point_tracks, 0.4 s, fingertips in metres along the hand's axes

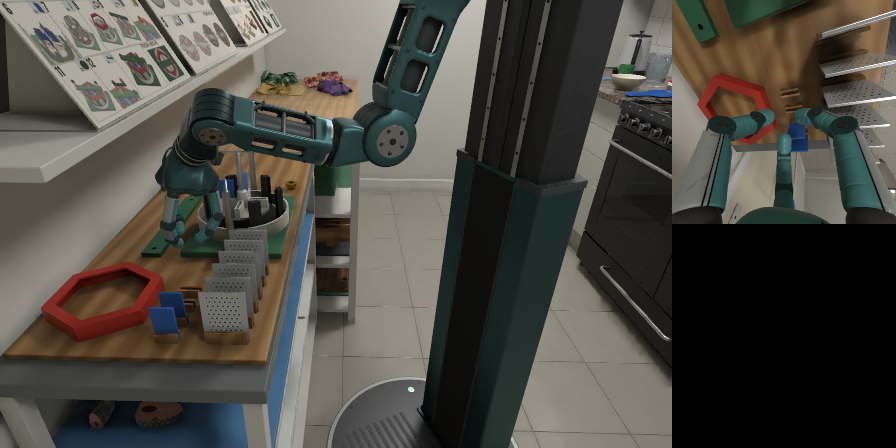R -266 18 777, -19 88 44, 68 44 -59, 29, tips 0 -22 153, 20 11 153, -20 11 153. Base. Camera 527, 0 -88 -47
0: (187.2, 170.1, 0.723)
1: (178.3, 226.9, 0.791)
2: (191.5, 239.5, 0.762)
3 thumb: (0.000, -0.022, 0.153)
4 index: (0.020, 0.011, 0.153)
5 middle: (-0.020, 0.011, 0.153)
base: (0.000, 0.000, 0.000)

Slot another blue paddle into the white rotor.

0: (172.1, 209.5, 0.683)
1: (159.0, 267.1, 0.745)
2: (178.0, 280.1, 0.724)
3 thumb: (0.000, -0.023, 0.153)
4 index: (0.020, 0.012, 0.152)
5 middle: (-0.020, 0.012, 0.153)
